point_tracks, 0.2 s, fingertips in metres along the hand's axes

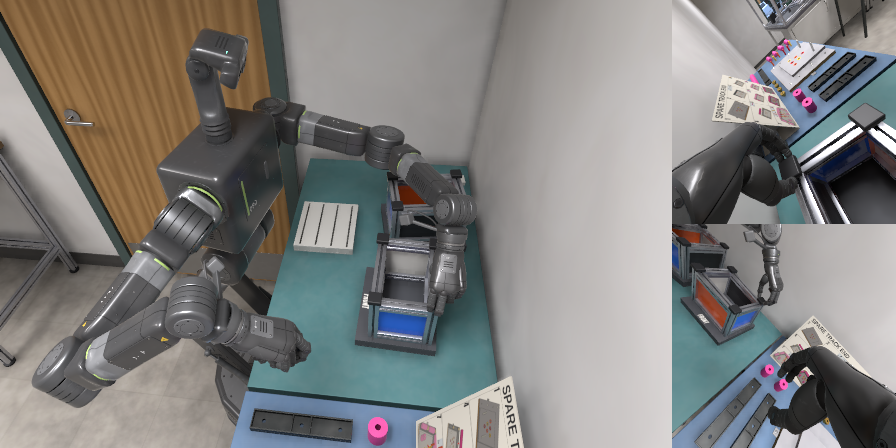R -104 241 800, 3 71 70, 99 -10 6, 43, tips 15 18 124, 24 75 126, 6 76 125, -10 40 66, -22 39 59. L 230 178 1017, 3 71 70, 19 -69 70, 27, tips 14 -25 124, 24 -67 125, 7 -68 125, -10 -43 56, -22 -42 51. Base. Camera 1904, -3 -71 -70
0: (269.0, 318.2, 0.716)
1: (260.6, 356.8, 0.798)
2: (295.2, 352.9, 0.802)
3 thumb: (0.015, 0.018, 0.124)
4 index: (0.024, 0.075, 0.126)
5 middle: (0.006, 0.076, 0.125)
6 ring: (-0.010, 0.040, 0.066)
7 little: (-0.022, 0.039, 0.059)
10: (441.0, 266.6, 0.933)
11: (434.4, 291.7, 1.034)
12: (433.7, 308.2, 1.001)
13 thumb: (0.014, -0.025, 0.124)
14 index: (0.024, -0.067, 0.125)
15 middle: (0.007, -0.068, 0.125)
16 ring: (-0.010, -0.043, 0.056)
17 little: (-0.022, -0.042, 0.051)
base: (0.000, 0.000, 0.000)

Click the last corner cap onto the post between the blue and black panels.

0: (269.3, 318.2, 0.716)
1: (260.8, 356.8, 0.798)
2: (295.4, 352.9, 0.802)
4 index: (0.024, 0.076, 0.126)
7 little: (-0.021, 0.039, 0.058)
10: (440.6, 266.2, 0.932)
11: (433.8, 293.7, 1.028)
12: (433.3, 305.1, 1.006)
13 thumb: (0.018, -0.053, 0.115)
14 index: (0.022, -0.053, 0.121)
15 middle: (0.006, -0.055, 0.120)
17 little: (-0.021, -0.041, 0.051)
